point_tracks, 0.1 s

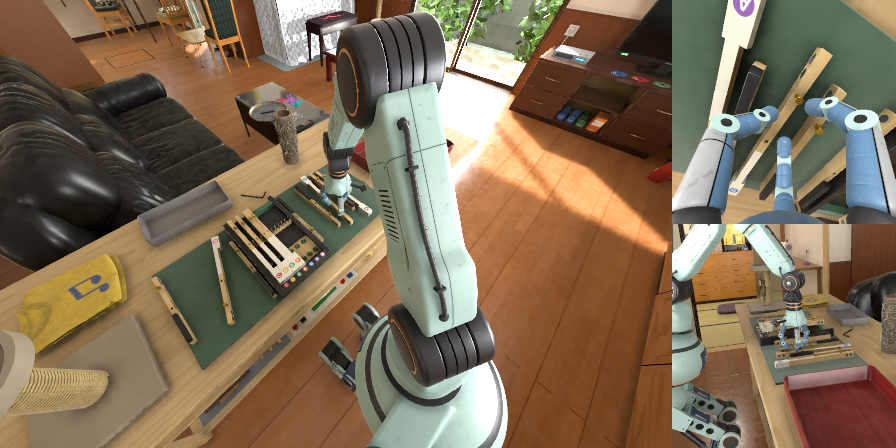R 7 -71 813, 0 58 81, -76 53 -38, 39, tips 0 -16 147, 29 17 147, -29 17 147. Base. Camera 673, 0 -57 -82
0: (336.9, 179.1, 0.715)
1: (342.9, 199.5, 0.824)
2: (330.5, 207.7, 0.802)
3: (0.000, -0.016, 0.147)
4: (0.029, 0.017, 0.147)
5: (-0.029, 0.017, 0.147)
base: (0.000, 0.000, 0.000)

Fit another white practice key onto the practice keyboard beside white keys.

0: (336.7, 181.7, 0.727)
1: (342.7, 201.6, 0.836)
2: (330.4, 209.7, 0.813)
4: (0.029, 0.017, 0.146)
5: (-0.030, 0.017, 0.147)
